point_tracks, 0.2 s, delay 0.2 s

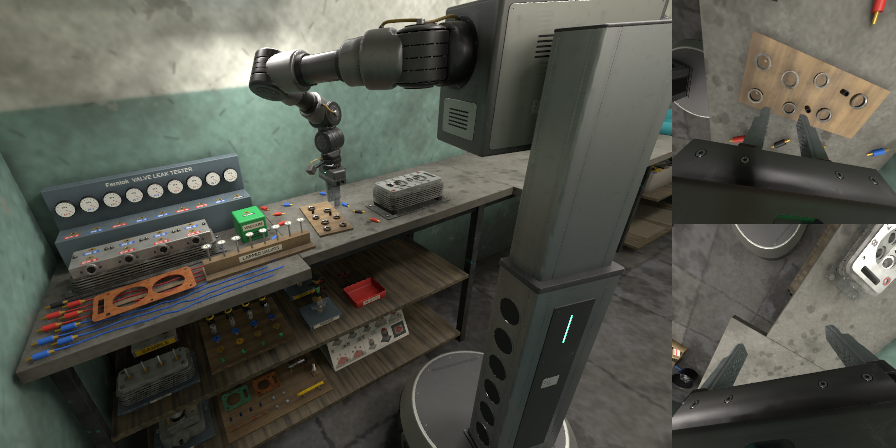R 587 -377 1184, 6 89 45, -97 -6 25, 110. L -8 -82 1163, 6 88 46, -48 -38 79, 38. Base. Camera 1341, -6 -89 -45
0: (507.5, 79.2, 1.130)
1: (522.1, 115.7, 1.168)
2: (481.9, 116.4, 1.200)
10: (330.4, 165.9, 1.107)
11: (328.9, 196.6, 1.186)
12: (336.8, 202.0, 1.140)
base: (0.000, 0.000, 0.000)

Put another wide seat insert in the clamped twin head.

0: (507.6, 79.2, 1.130)
1: (522.2, 115.7, 1.168)
2: (482.0, 116.5, 1.201)
10: (320.4, 177.7, 1.110)
11: (319.5, 207.7, 1.188)
12: (326.9, 213.5, 1.142)
